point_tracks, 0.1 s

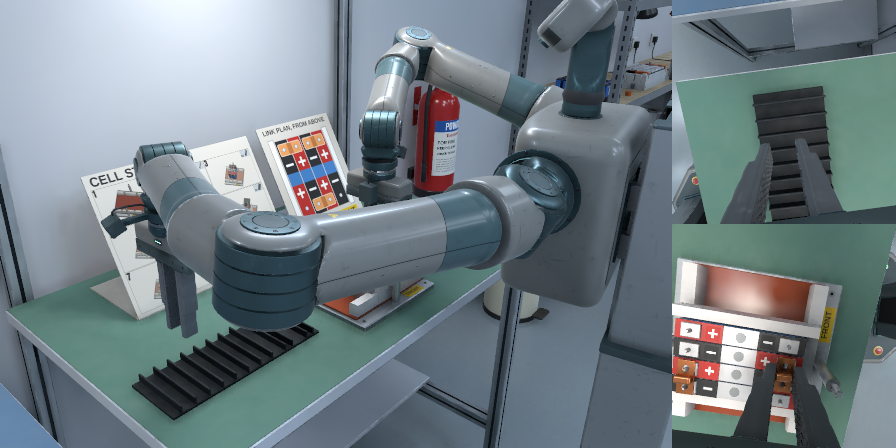R 83 58 1256, -1 92 40, 76 26 -60, 20. L -244 158 966, 0 92 40, -76 -26 60, 28. Base. Camera 1510, 1 -92 -40
0: (377.4, 196.7, 1.208)
1: (367.9, 248.3, 1.268)
2: (383.2, 253.9, 1.244)
10: (173.2, 255.0, 0.918)
11: (171.9, 317.6, 0.980)
12: (190.2, 328.4, 0.952)
base: (0.000, 0.000, 0.000)

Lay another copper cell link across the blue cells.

0: (377.7, 196.6, 1.208)
1: (366.3, 247.6, 1.271)
2: (385.5, 254.6, 1.241)
10: (173.3, 255.0, 0.918)
11: (171.9, 317.6, 0.980)
12: (190.2, 328.4, 0.952)
